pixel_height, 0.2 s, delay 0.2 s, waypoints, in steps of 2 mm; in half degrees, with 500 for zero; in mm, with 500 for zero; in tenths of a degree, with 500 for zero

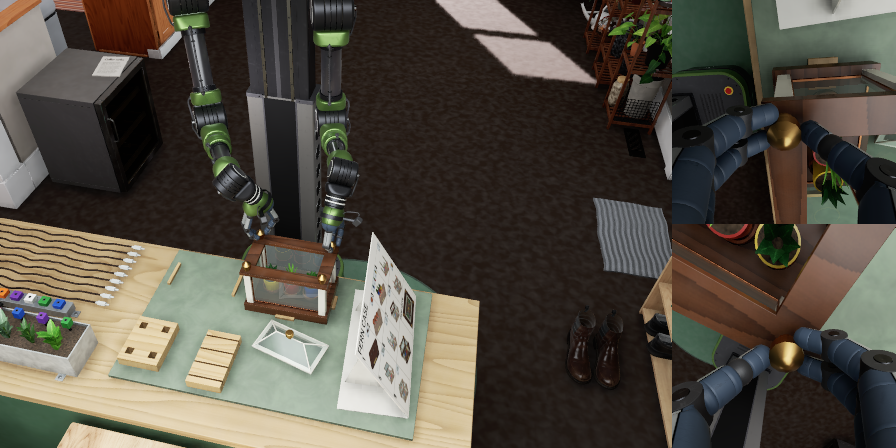R -214 1274 1295, -1 100 0, -92 -1 -40, 16, tips 0 -17 144, 12 16 146, -12 16 146. L 5 1273 1246, 0 100 1, -37 1 -93, 17, tips 0 20 145, 12 -13 146, -12 -16 147. Base. Camera 2301, 1 69 72, 100 -1 0

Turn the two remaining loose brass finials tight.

R260231514500606500485t500513495i500488496m500489497 L332243515500605501485t500492497i500506498m500507498 B501500500
